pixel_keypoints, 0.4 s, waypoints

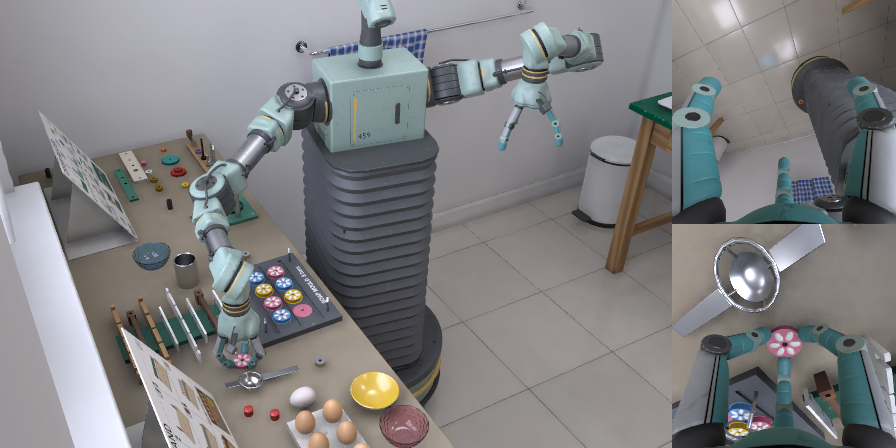R -211 304 1658, 1 82 57, -84 -30 45, 37, tips 0 -25 146, 24 13 146, -23 14 146. L 468 -220 1814, 1 82 57, -79 35 -50, 142, tips 0 82 147, 71 -41 147, -71 -41 147. Base. Camera 1200, -1 -83 -56

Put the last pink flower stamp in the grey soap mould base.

R407611487419679489405668486t500507497i491495497m509494496 L694300500 B500500500
